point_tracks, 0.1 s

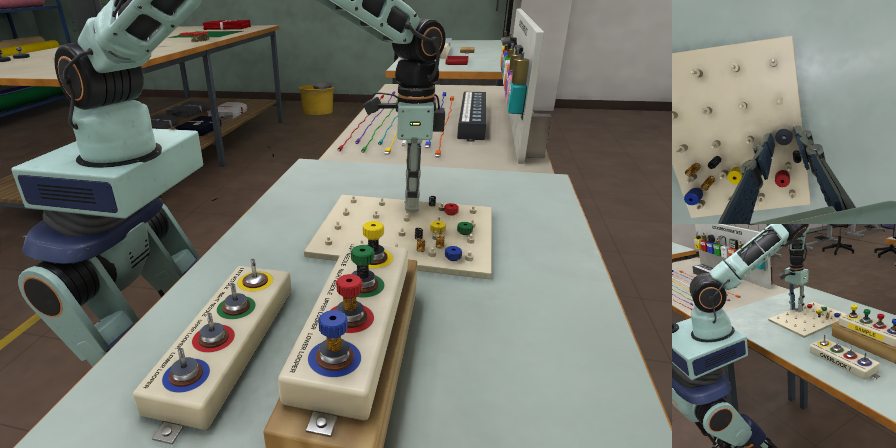R 147 -57 929, 4 89 46, 15 -46 88, 36. Base. Camera 1277, -3 -89 -46
0: (413.6, 132.5, 0.874)
1: (411.2, 199.3, 0.904)
2: (411.5, 187.5, 0.953)
base: (0.000, 0.000, 0.000)

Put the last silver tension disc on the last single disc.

0: (413.6, 132.4, 0.874)
1: (411.2, 197.8, 0.910)
2: (411.4, 188.7, 0.947)
